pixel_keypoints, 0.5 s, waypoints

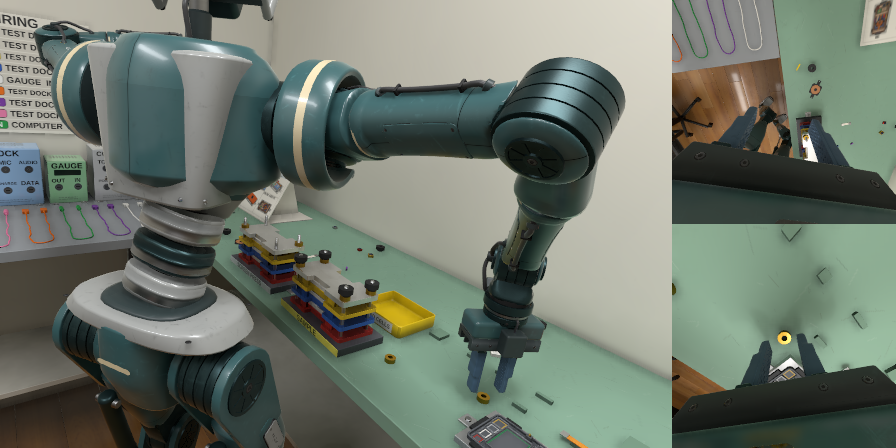R 241 253 687, -11 95 30, 99 7 15, 36. L -364 -241 1138, -11 95 30, 95 2 30, 72. Base. Camera 1269, 11 -95 -29

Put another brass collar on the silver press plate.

R663652510 L363293500 B500500500
